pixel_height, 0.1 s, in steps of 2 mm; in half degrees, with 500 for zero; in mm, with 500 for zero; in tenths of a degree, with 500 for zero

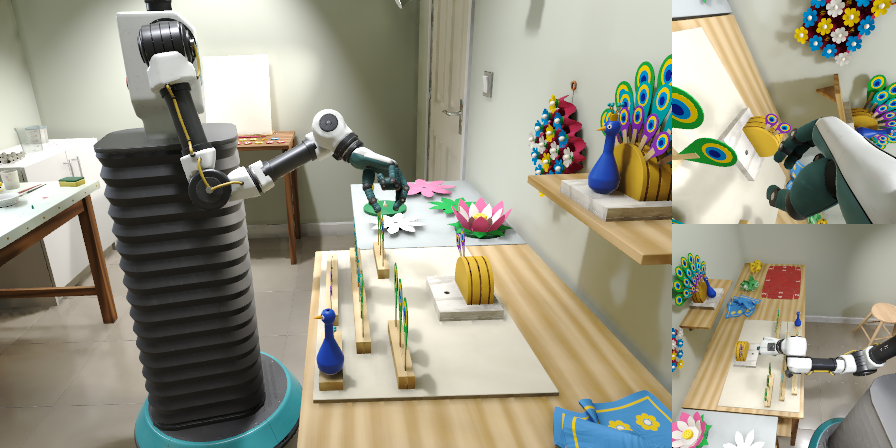R 102 348 1033, 11 84 -53, 99 -9 7, 26, tips 15 26 125, 24 67 125, 6 67 125, -10 40 66, -21 40 59. Base. Camera 1332, -1 35 94, 100 4 0

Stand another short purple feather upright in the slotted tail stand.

R361214482507501501500t500500500i500501500m500501500l500499500 B500500500
